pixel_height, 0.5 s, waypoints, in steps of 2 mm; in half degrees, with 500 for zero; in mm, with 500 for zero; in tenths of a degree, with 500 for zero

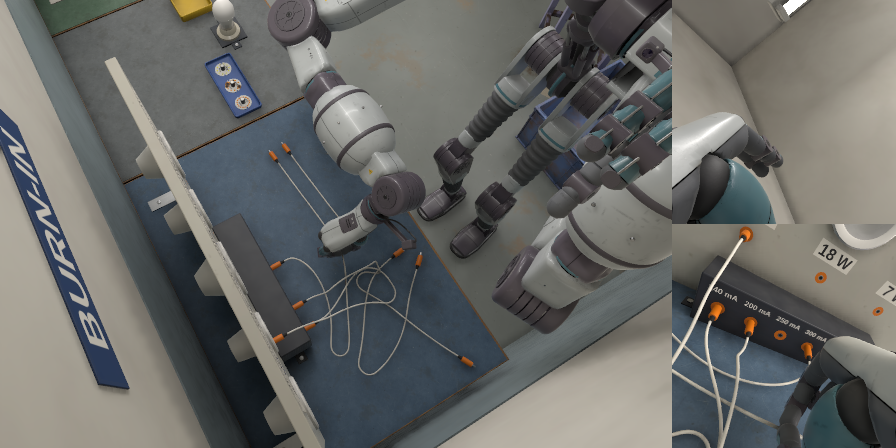R 34 1171 374, 0 100 0, -97 0 -24, 0, tips 25 53 134, 27 67 135, 9 56 79. L 205 375 179, -79 27 -55, 22 96 15, 119, tips 21 14 152, 30 -130 154, 6 -130 154. Base. Camera 2021, 2 94 35, 100 -2 0

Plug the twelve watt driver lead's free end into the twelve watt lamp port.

R366235431501437499501t505526481i506475482m500500500 L582181822500500500500t500500500i500500500m500500500 B500500500
